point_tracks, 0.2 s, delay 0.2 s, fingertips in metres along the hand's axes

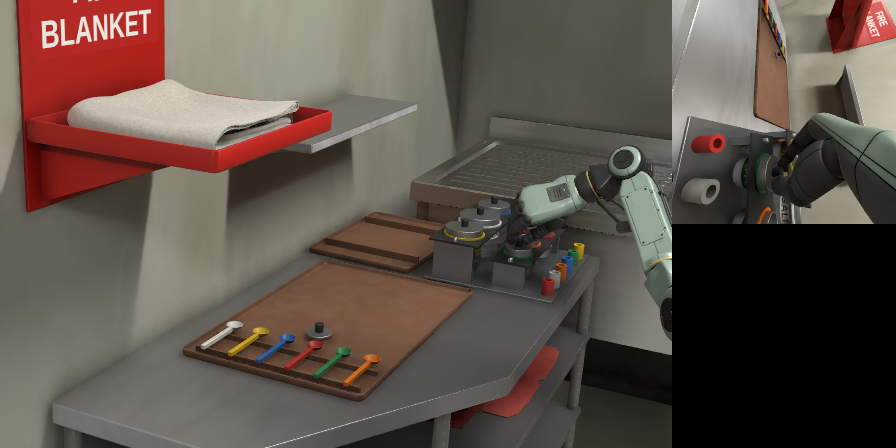R 371 28 2044, -32 53 79, -94 -4 -35, 4, tips 19 39 148, 21 71 150, 8 54 76, -13 52 67. Base. Camera 716, 5 -95 -30
0: (548.1, 204.5, 1.949)
1: (524.6, 237.2, 2.048)
2: (514.1, 236.8, 2.039)
3 thumb: (0.019, 0.039, 0.148)
4 index: (0.021, 0.071, 0.150)
5 middle: (0.008, 0.054, 0.076)
6 ring: (-0.013, 0.052, 0.067)
base: (0.000, 0.000, 0.000)

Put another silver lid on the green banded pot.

0: (548.3, 201.7, 1.948)
1: (525.8, 234.6, 2.047)
2: (513.2, 234.1, 2.037)
3 thumb: (0.020, 0.035, 0.148)
4 index: (0.021, 0.075, 0.150)
5 middle: (0.008, 0.053, 0.076)
6 ring: (-0.013, 0.051, 0.068)
